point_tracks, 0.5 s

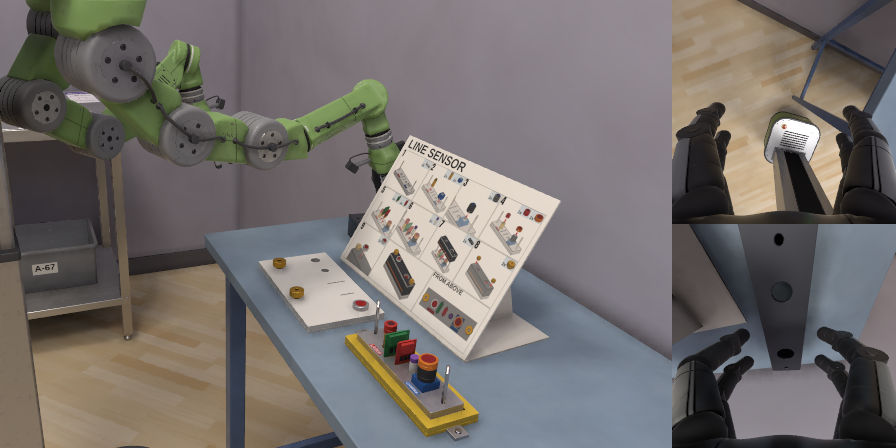R 142 -52 1509, 28 84 46, -29 -38 88, 75, tips 19 -46 147, 18 45 147, -18 46 147, -18 -46 147. L -331 -168 1667, 16 91 37, 71 16 -69, 126, tips 18 74 147, 18 -74 147, -18 -74 147, -18 74 147. Base. Camera 598, 6 -92 -38
0: (383.1, 154.3, 1.454)
1: (403.9, 207.8, 1.467)
2: (388.6, 193.5, 1.551)
3: (0.019, -0.046, 0.147)
4: (0.018, 0.045, 0.147)
5: (-0.018, 0.046, 0.147)
6: (-0.018, -0.046, 0.147)
10: (194.8, 111.6, 1.622)
11: (222.6, 160.2, 1.617)
12: (190.1, 154.9, 1.718)
13: (0.018, 0.074, 0.147)
14: (0.018, -0.074, 0.147)
15: (-0.018, -0.074, 0.147)
16: (-0.018, 0.074, 0.147)
base: (0.000, 0.000, 0.000)

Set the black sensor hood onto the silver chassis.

0: (382.8, 157.9, 1.457)
1: (404.6, 210.7, 1.471)
2: (388.6, 196.4, 1.554)
5: (-0.018, 0.045, 0.147)
10: (194.6, 111.5, 1.622)
11: (222.4, 160.1, 1.617)
12: (189.9, 154.8, 1.717)
